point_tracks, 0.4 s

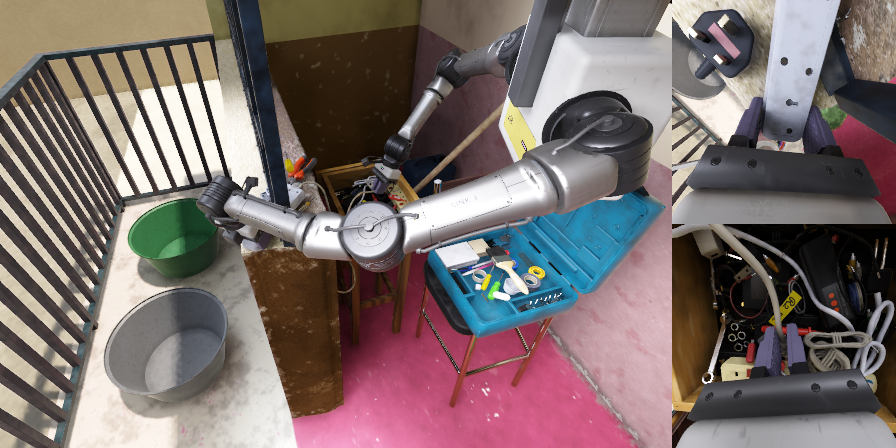R 160 -132 1387, -34 81 48, -47 -59 66, 11. L -198 33 886, 19 48 86, 90 26 -34, 49. Base. Camera 1686, -4 -74 -67
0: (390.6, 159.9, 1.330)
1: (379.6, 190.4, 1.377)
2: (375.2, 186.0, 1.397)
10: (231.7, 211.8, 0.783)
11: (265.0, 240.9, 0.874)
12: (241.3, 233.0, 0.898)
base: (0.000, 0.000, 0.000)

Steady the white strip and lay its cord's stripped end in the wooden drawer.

0: (395.1, 168.9, 1.353)
1: (381.4, 197.5, 1.398)
2: (378.6, 194.7, 1.411)
10: (231.7, 211.6, 0.783)
11: (263.3, 240.3, 0.876)
12: (242.9, 233.5, 0.896)
